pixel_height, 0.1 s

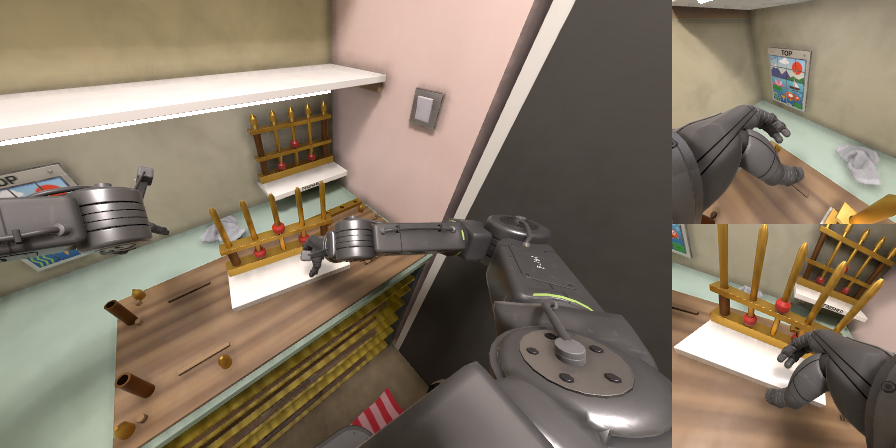R -66 448 346, -33 94 -10, -30 0 95, 38, tips 12 14 104, 20 65 105, 5 65 105, -8 34 55, -18 32 50. L -373 310 321, -2 79 61, 100 0 3, 43, tips 13 -11 105, 20 -67 106, 5 -67 105, -8 -34 55, -18 -33 50. Base. Camera 592, 0 67 74, 100 0 0

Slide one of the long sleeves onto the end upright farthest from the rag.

R308264143500500500501t500500500i500500500m500500500r500500500l500500500 L147231281500500500501t500501500i500500500m500500500r500500500l500500499 B534526545
